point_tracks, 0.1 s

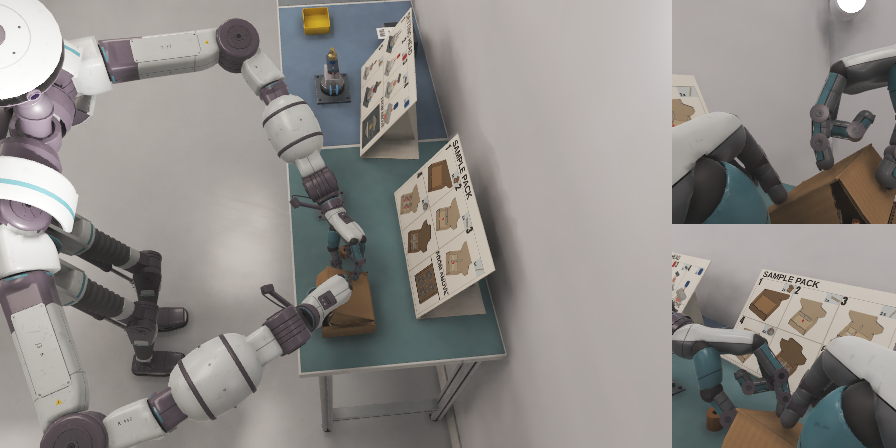R -14 166 1385, 0 6 100, 87 -49 3, 24, tips 22 27 153, 22 88 155, 9 54 92. L 29 127 1461, 0 97 24, -75 -16 65, 17, tips 22 -34 152, 22 -88 154, 9 -55 84. Base. Camera 1393, 0 -54 -84
0: (329.0, 291.2, 1.265)
1: (322.0, 292.6, 1.384)
2: (337.1, 284.1, 1.386)
3: (0.022, 0.027, 0.153)
4: (0.022, 0.088, 0.155)
5: (0.009, 0.054, 0.092)
10: (346.0, 227.2, 1.433)
11: (340.4, 269.2, 1.473)
12: (351.0, 272.2, 1.449)
13: (0.022, -0.034, 0.152)
14: (0.022, -0.088, 0.154)
15: (0.009, -0.055, 0.084)
base: (0.000, 0.000, 0.000)

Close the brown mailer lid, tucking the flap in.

0: (335.0, 291.5, 1.277)
1: (325.7, 293.9, 1.395)
2: (340.7, 285.8, 1.398)
3: (0.021, 0.028, 0.153)
10: (346.0, 227.9, 1.434)
11: (340.7, 269.9, 1.474)
12: (350.7, 272.8, 1.451)
14: (0.023, -0.084, 0.153)
15: (0.009, -0.055, 0.083)
